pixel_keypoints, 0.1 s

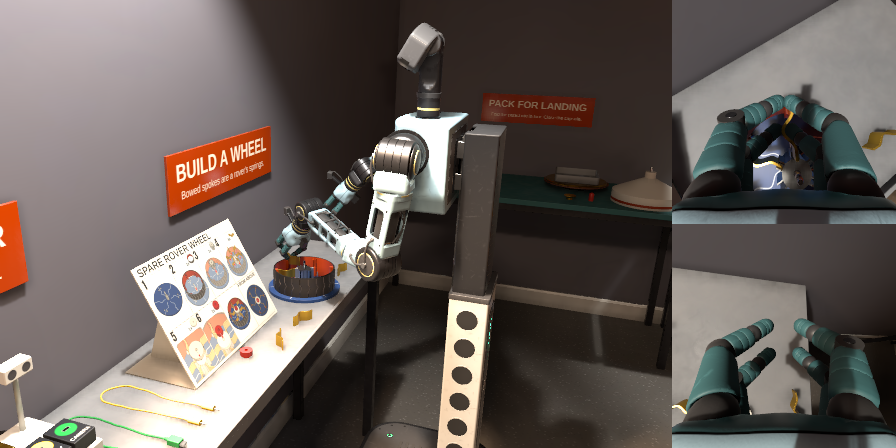R -24 -54 2144, -56 58 59, 34 -48 81, 20, tips 19 -18 131, 19 18 131, -19 18 131, -19 -18 131. L -153 86 1891, -35 56 75, 83 -20 53, 0, tips 19 7 131, 19 -7 130, -19 -9 131, -19 8 131. Base. Camera 762, 2 -95 -30

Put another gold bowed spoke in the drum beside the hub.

R511446500490480500494472500t500500500i500501500m500500500r500500500 L463513500454542501448544501t500499500i500503499m500506498r500494498 B500500500
